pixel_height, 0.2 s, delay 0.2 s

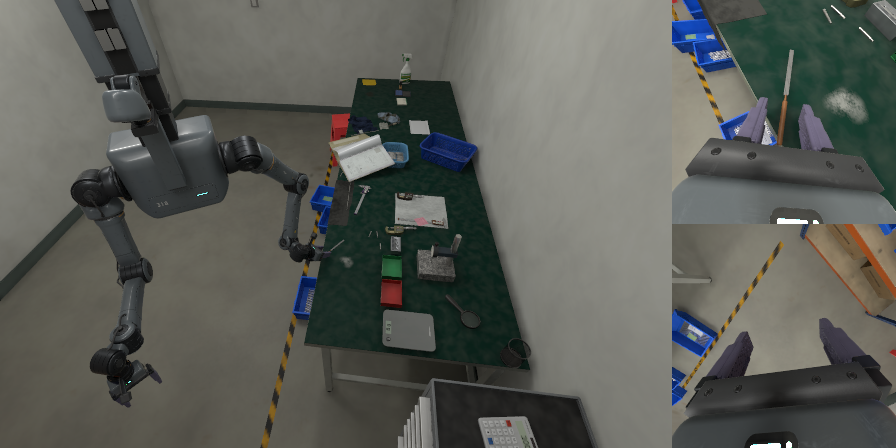R -663 1157 354, 7 99 -7, -72 0 -70, 94. L -78 1314 1072, 54 63 56, 72 0 -70, 46. Base. Camera 1346, -1 72 70, 100 1 0

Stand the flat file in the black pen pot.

R142389189 L324251030499501500500 B500500500
